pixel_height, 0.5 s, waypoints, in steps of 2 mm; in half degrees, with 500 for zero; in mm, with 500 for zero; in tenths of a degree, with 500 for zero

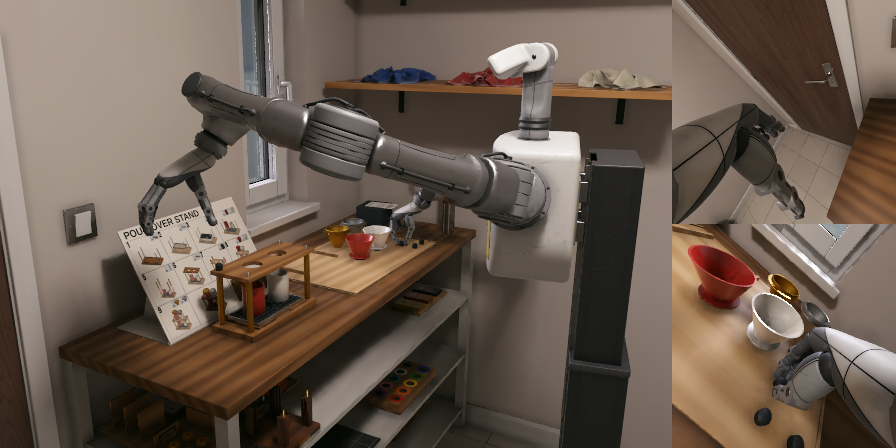R 225 677 2160, 0 100 0, -91 0 41, 10, tips 16 36 134, 25 62 135, 6 63 135, -11 45 63. L -302 334 1194, 0 100 0, 90 0 43, 104, tips 9 10 133, 25 -112 135, 7 -113 135, -11 -113 131. Base. Camera 1564, 0 27 96, 100 1 0

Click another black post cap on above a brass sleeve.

R398220483499498500490t500511497i499496499m500495498r499502497 L179222615 B500500500
